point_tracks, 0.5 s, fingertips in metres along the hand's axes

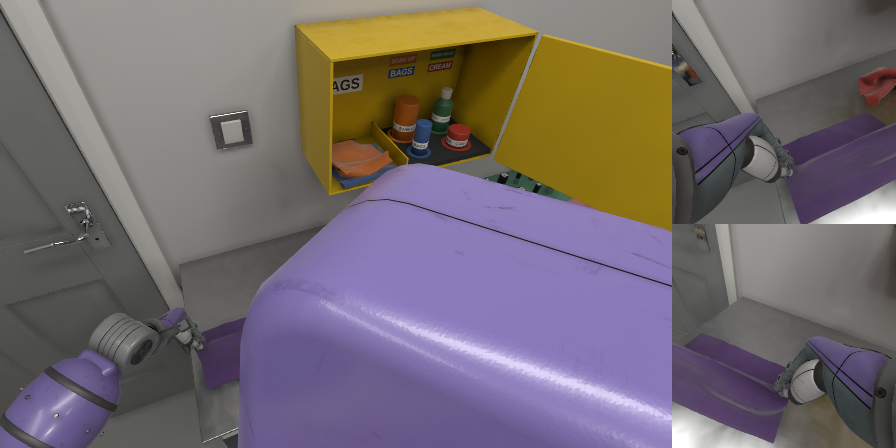R -62 199 837, -25 85 47, -38 -53 76, 0, tips 13 49 122, 22 50 126, 4 54 129, -13 47 121. L -295 255 764, 33 69 65, 37 53 -76, 0, tips 15 -41 125, 22 -51 126, 8 -49 125, -13 -47 122. Base. Camera 824, 2 -71 -70
0: (320.2, 267.2, 0.781)
1: (310.0, 310.6, 0.830)
2: (307.2, 304.6, 0.845)
3 thumb: (0.013, 0.049, 0.122)
4 index: (0.022, 0.050, 0.126)
5 middle: (0.004, 0.054, 0.129)
6 ring: (-0.013, 0.047, 0.121)
10: (161.6, 312.2, 0.686)
11: (197.9, 345.5, 0.756)
12: (197.1, 338.2, 0.771)
13 thumb: (0.015, -0.041, 0.125)
14 index: (0.022, -0.051, 0.126)
15 middle: (0.008, -0.049, 0.125)
16 ring: (-0.013, -0.047, 0.122)
base: (0.000, 0.000, 0.000)

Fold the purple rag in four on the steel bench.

0: (311.1, 259.8, 0.835)
1: (305.5, 304.7, 0.871)
2: (303.2, 299.9, 0.888)
3 thumb: (0.021, 0.081, 0.101)
4 index: (0.018, 0.025, 0.113)
5 middle: (0.005, 0.036, 0.118)
6 ring: (-0.013, 0.048, 0.121)
10: (166.9, 299.1, 0.745)
11: (199.0, 336.8, 0.801)
12: (198.5, 330.8, 0.817)
13 thumb: (0.021, -0.082, 0.101)
14 index: (0.018, -0.024, 0.112)
15 middle: (0.005, -0.038, 0.118)
